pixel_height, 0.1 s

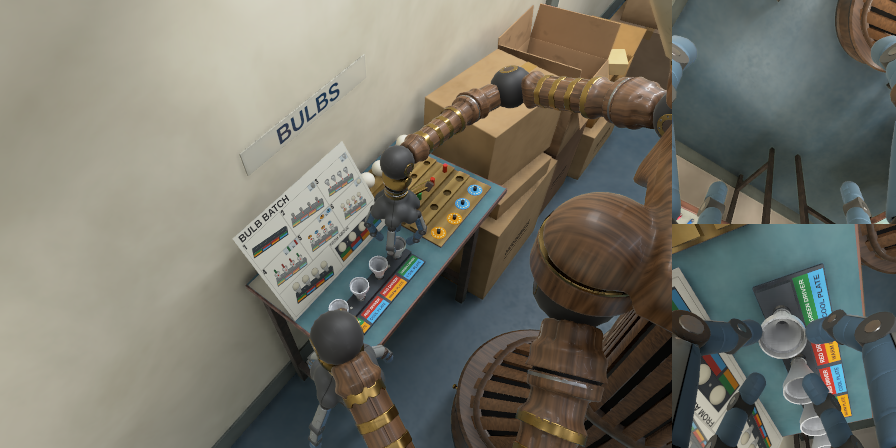R 41 1104 806, -4 100 -6, -23 -7 -97, 63, tips 0 -41 179, 41 0 179, 0 41 179, -41 0 179. L -75 958 315, 0 100 0, 67 0 75, 195, tips 0 110 179, 110 0 179, 0 -110 179, -110 0 179. Base. Camera 1219, -9 78 62, 99 11 0

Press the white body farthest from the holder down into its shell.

R394237115500500500501t500500500i500500500m500501501r499500499 L352397262500500500500 B500500500
